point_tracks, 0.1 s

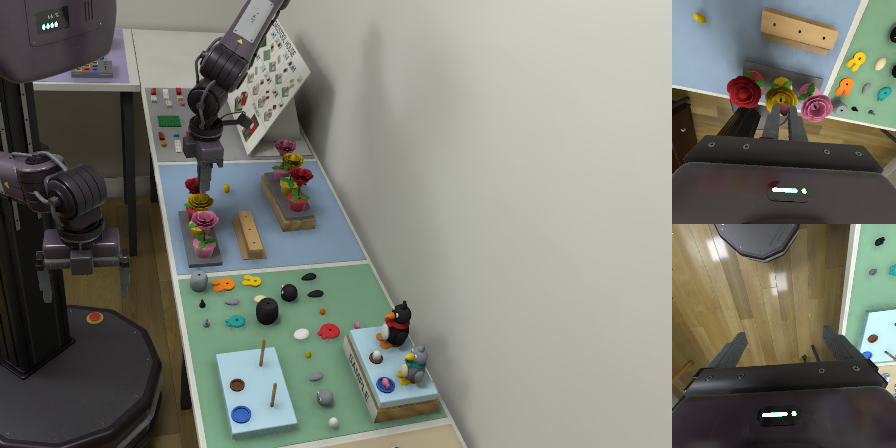R -423 115 1089, -16 79 59, 95 -3 30, 110. L -292 -91 1416, -16 79 59, 41 60 -68, 11. Base. Camera 975, 16 -79 -59
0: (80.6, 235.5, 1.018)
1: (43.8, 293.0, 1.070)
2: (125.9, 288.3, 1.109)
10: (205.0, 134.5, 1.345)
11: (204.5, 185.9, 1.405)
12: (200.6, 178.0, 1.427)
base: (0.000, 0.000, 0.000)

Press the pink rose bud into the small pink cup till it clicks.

0: (80.5, 235.5, 1.018)
1: (43.7, 293.0, 1.070)
2: (125.9, 288.3, 1.109)
10: (202.4, 136.8, 1.335)
11: (200.6, 187.0, 1.399)
12: (199.5, 181.8, 1.414)
